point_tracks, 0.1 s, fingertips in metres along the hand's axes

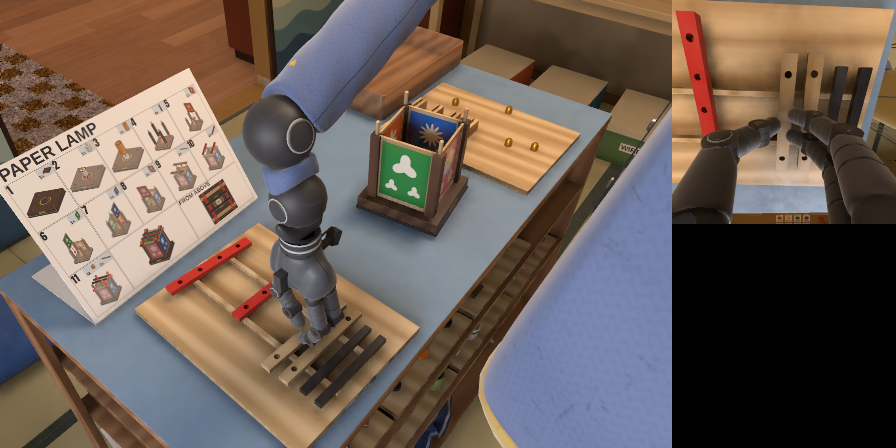R -50 161 919, 0 74 68, 74 46 -50, 7, tips 0 -16 176, 15 14 178, -15 14 178. Base. Camera 797, 0 -74 -68
0: (301.2, 271.9, 0.838)
1: (298.1, 317.7, 0.926)
2: (310.0, 326.8, 0.913)
3 thumb: (0.000, -0.016, 0.176)
4 index: (0.015, 0.014, 0.178)
5 middle: (-0.015, 0.014, 0.178)
base: (0.000, 0.000, 0.000)

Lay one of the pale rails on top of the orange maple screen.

0: (301.8, 274.0, 0.841)
1: (298.5, 319.3, 0.929)
2: (310.4, 328.5, 0.915)
3 thumb: (0.000, -0.015, 0.176)
